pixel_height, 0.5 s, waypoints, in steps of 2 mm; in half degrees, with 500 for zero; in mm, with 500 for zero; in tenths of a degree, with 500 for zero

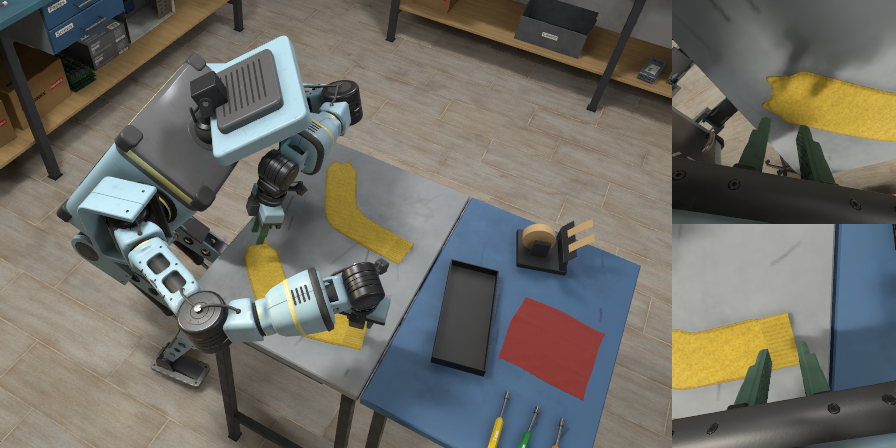R 126 1171 753, 7 97 24, 96 0 -27, 30. L -120 1170 990, -25 96 -9, 33 -1 -95, 30. Base. Camera 2061, 5 75 66, 100 -6 0

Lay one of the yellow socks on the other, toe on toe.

R359322442500500500500 L257235443500500500500 B500506502
